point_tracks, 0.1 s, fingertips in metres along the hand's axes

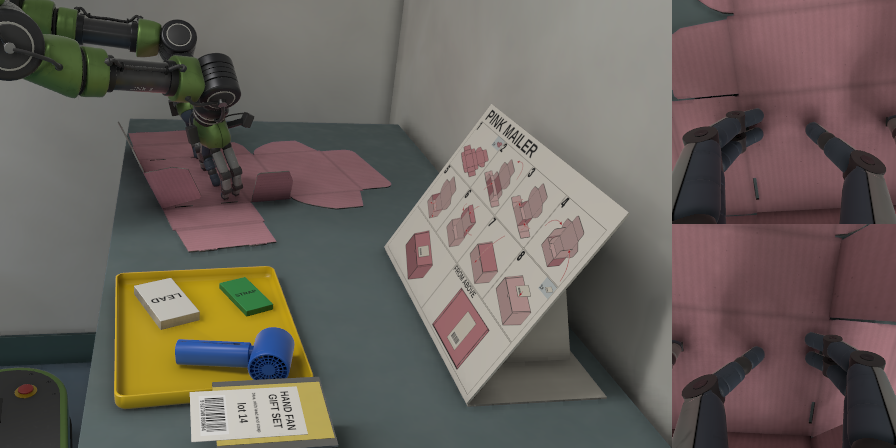R -219 -76 1442, 11 86 49, 55 36 -75, 44, tips 0 -30 144, 12 31 147, -12 31 146. L -278 -141 1565, 12 86 50, 22 47 -85, 46, tips 0 33 146, 12 -30 146, -12 -30 146. Base. Camera 584, 9 -90 -43
0: (209.4, 126.0, 1.382)
1: (214.3, 178.4, 1.466)
2: (228.9, 189.1, 1.418)
3 thumb: (0.000, -0.030, 0.144)
4 index: (0.012, 0.031, 0.147)
5 middle: (-0.012, 0.031, 0.146)
10: (189.5, 101.8, 1.505)
11: (203.1, 161.8, 1.537)
12: (201.1, 149.4, 1.593)
13 thumb: (0.000, 0.033, 0.146)
14 index: (0.012, -0.030, 0.146)
15 middle: (-0.012, -0.030, 0.146)
base: (0.000, 0.000, 0.000)

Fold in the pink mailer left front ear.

0: (209.4, 132.3, 1.387)
1: (214.3, 184.4, 1.471)
2: (229.3, 195.3, 1.421)
3 thumb: (0.000, -0.033, 0.147)
5 middle: (-0.012, 0.030, 0.147)
10: (186.3, 84.2, 1.489)
11: (200.2, 145.3, 1.522)
12: (196.8, 132.7, 1.580)
13 thumb: (0.000, 0.035, 0.147)
14 index: (0.012, -0.031, 0.146)
15 middle: (-0.012, -0.031, 0.146)
